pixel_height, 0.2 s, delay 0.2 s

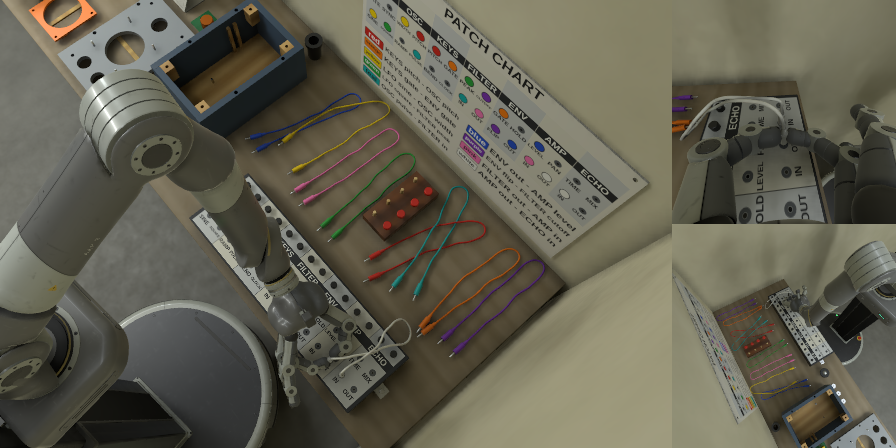R -27 1108 94, 47 53 -71, -84 2 -54, 3, tips 0 -15 157, 30 95 176, 0 12 159, -30 95 176. Base. Camera 1184, -2 95 32, 100 2 0

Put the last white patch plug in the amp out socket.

R331361076500500500507t500497500i500500500m500502500r500500500 B500500500
